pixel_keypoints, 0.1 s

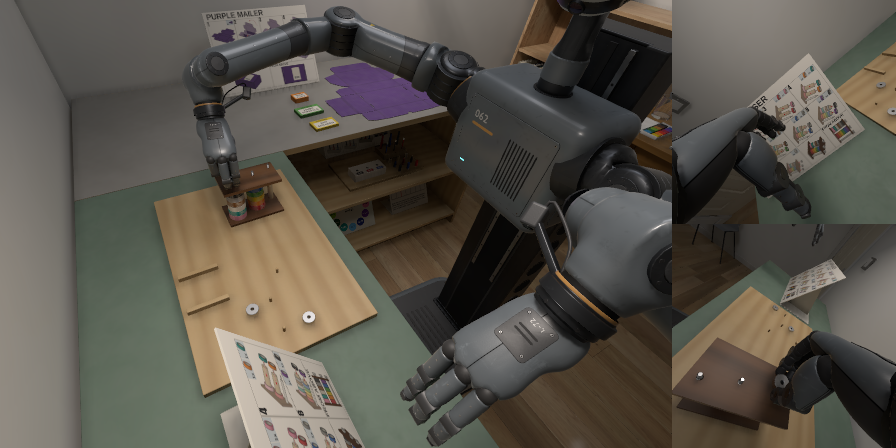R -245 -109 818, -5 69 72, 31 70 -64, 18, tips 17 28 124, 25 62 125, 6 62 124, -14 43 56. L 138 173 390, -5 70 71, 90 -28 34, 96, tips 17 13 122, 29 -106 123, 6 -107 125, -18 -107 121. Base. Camera 660, 5 -70 -71

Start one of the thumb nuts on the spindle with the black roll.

R386363501396425496394435505t502513497i499493498m500496499r500500500 L663650500 B500500500
